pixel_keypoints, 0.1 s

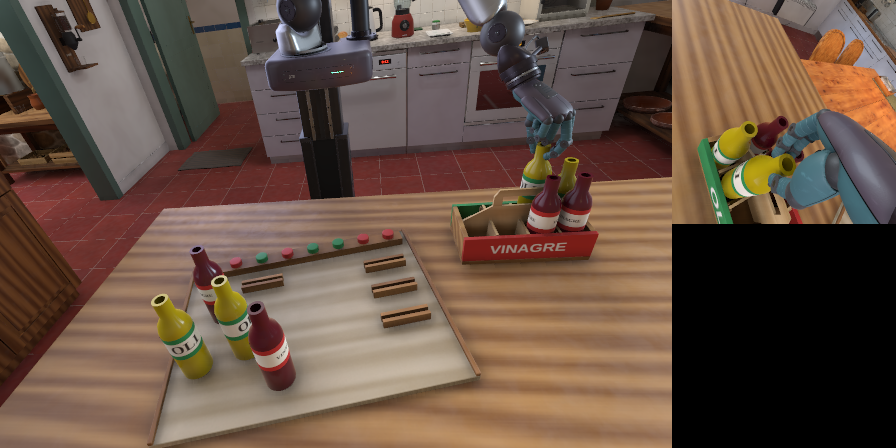R 416 -149 715, 13 80 58, 59 41 -70, 16, tips 15 31 124, 24 61 125, 6 61 126, -10 43 56, -22 42 51. Base. Camera 559, -12 -81 -58

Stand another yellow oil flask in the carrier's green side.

R717301506699389498708394513t502521493i498489496m499488494r500500500l501499501
